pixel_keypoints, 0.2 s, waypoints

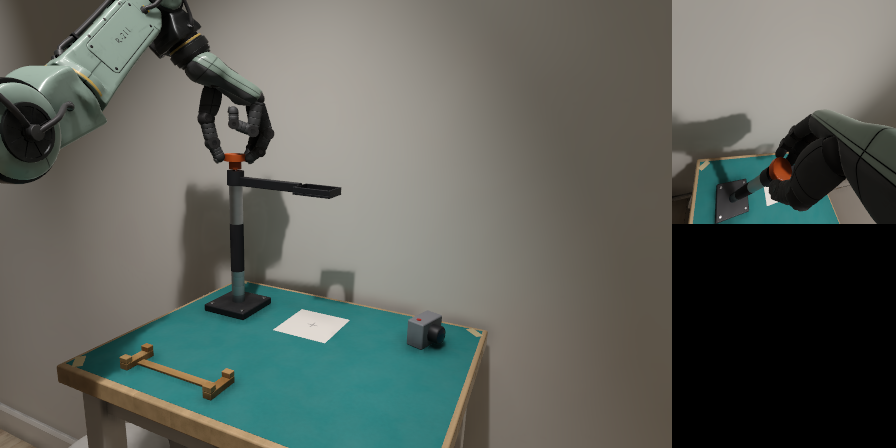R -179 -125 788, -3 98 22, 91 -7 42, 33, tips 19 30 148, 31 82 150, 8 82 150, -13 49 71. Camera 347, 3 -98 -22

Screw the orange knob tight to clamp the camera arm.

R397287499384394485413393512t500495500i500506500m500505500r500500501
